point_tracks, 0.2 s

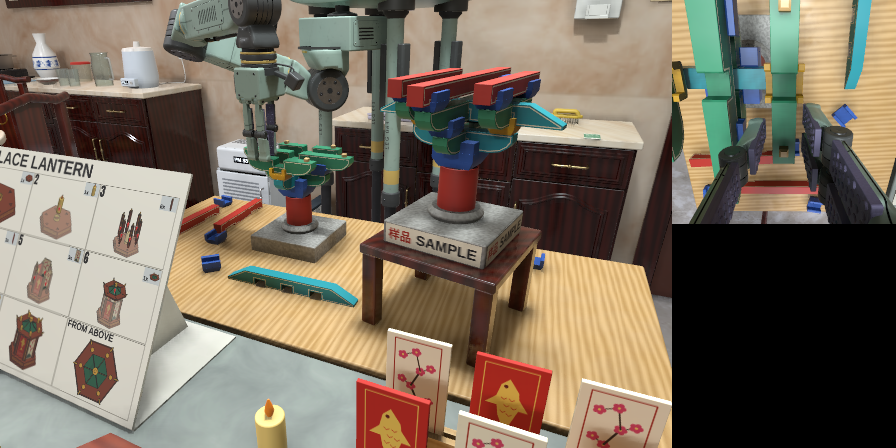R -134 -143 872, 1 92 40, -43 36 -83, 30. Base. Camera 421, -2 -92 -39
0: (259.3, 81.5, 0.824)
1: (271.3, 144.4, 0.892)
2: (256.4, 150.4, 0.851)
base: (0.000, 0.000, 0.000)

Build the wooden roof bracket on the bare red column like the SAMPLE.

0: (253.2, 66.2, 0.797)
1: (265.9, 132.3, 0.865)
2: (250.4, 137.9, 0.824)
